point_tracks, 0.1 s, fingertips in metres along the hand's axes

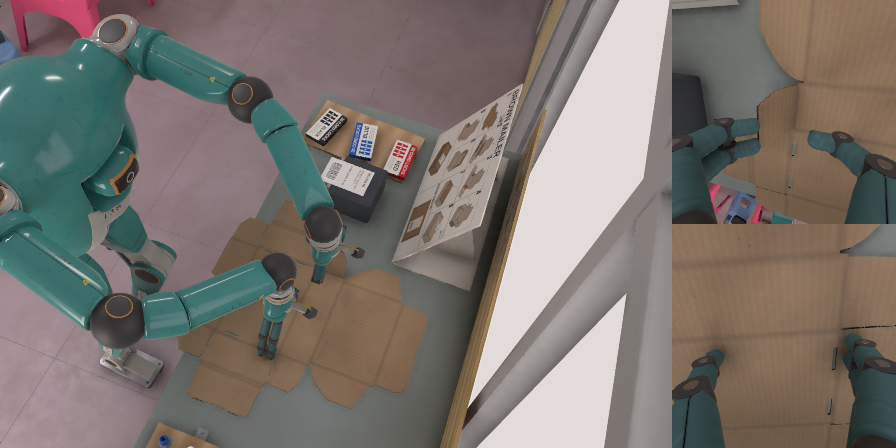R -121 216 1444, -5 54 84, -36 77 -52, 126, tips 0 -76 144, 12 74 146, -12 75 146. L -18 80 1488, 3 34 94, -35 88 -30, 46, tips 0 32 129, 12 -31 129, -12 -31 129. Base. Camera 1358, 6 -53 -84
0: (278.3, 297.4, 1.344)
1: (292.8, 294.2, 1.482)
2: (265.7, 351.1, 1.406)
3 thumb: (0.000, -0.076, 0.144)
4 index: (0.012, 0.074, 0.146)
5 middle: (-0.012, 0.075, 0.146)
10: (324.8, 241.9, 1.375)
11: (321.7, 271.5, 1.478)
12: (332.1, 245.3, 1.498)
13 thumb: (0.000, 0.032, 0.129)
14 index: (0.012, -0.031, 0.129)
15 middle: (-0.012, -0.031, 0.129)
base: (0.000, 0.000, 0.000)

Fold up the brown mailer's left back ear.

0: (278.3, 301.9, 1.358)
1: (291.7, 299.3, 1.495)
2: (266.3, 352.8, 1.424)
3 thumb: (0.000, -0.074, 0.147)
4 index: (0.012, 0.068, 0.149)
5 middle: (-0.012, 0.065, 0.150)
10: (326.8, 239.2, 1.375)
11: (323.1, 269.8, 1.475)
12: (332.7, 246.0, 1.496)
13 thumb: (0.000, 0.032, 0.130)
14 index: (0.012, -0.025, 0.129)
15 middle: (-0.012, -0.025, 0.128)
